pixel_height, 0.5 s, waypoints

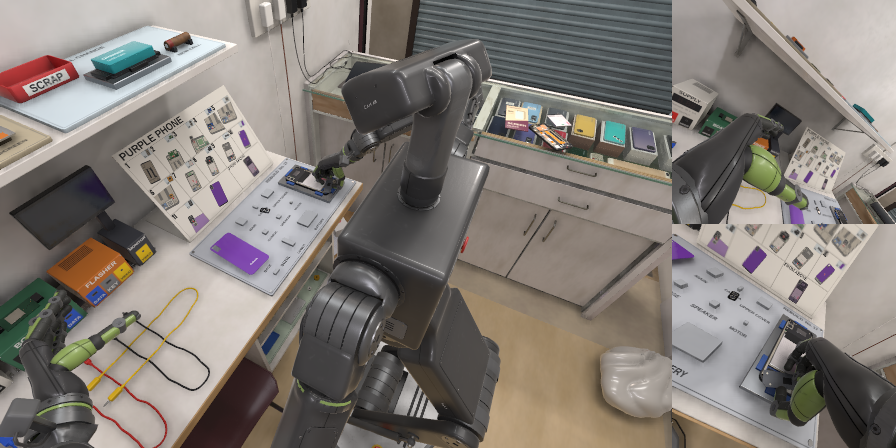R -35 755 836, -8 99 -12, -88 -2 47, 15, tips 18 26 106, 18 68 108, 6 43 72, -10 40 65, -21 39 58. L -370 464 245, 19 18 97, 97 11 -21, 96, tips 15 12 123, 21 -106 124, 4 -106 125, -13 -107 122, -28 -104 102. Base. Camera 773, -1 75 66, 100 1 0

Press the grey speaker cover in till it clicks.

R327182036500500500501t500500500i499500500m500500501r500500501l500500501 L093308309 B500500500
